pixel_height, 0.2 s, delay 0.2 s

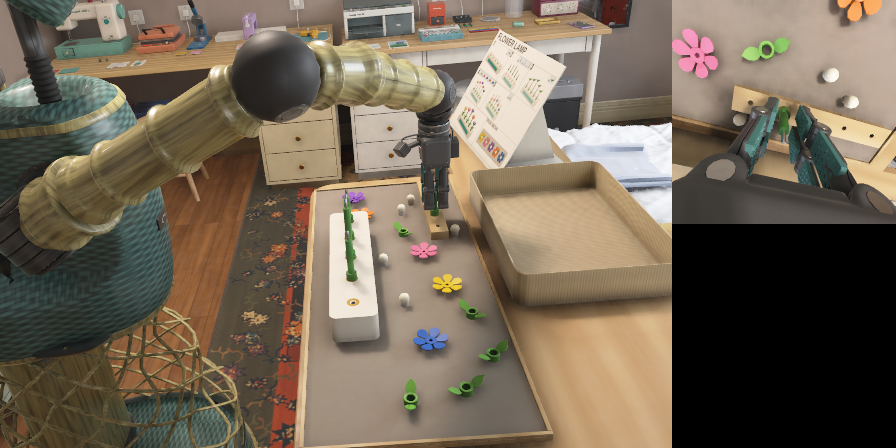R 157 603 1162, 0 100 0, 0 0 100, 25. Base. Camera 673, -4 49 87, 100 9 0

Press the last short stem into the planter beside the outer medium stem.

R434196069500500500475 B500500500
